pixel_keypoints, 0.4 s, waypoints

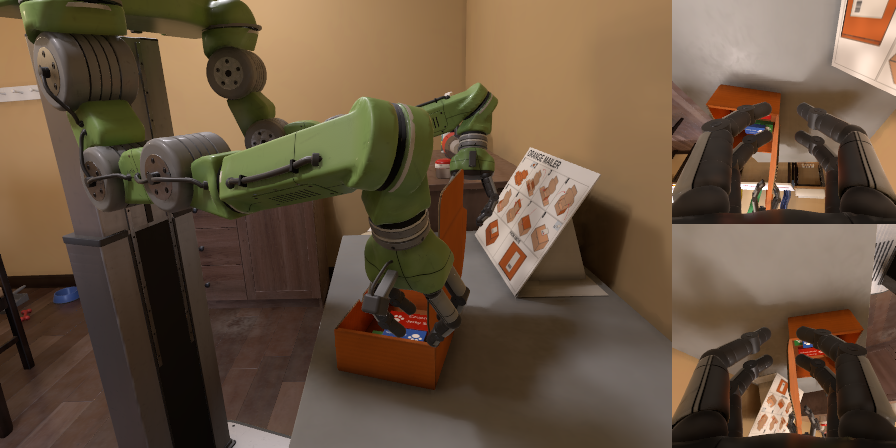R 105 121 545, 25 75 61, -86 -12 50, 27, tips 19 -21 146, 18 22 146, -18 21 147, -18 -22 147. L 285 -12 934, -8 99 -11, 96 5 -28, 27, tips 19 22 147, 18 -22 147, -18 -22 147, -18 21 147. Base. Camera 1255, -7 -96 -29

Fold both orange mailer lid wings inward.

R564537503600646500560632505t500500500i500500500m500500500r500500500 L632408500643490500617488501t500500500i500499500m500500500r500500500 B500500500
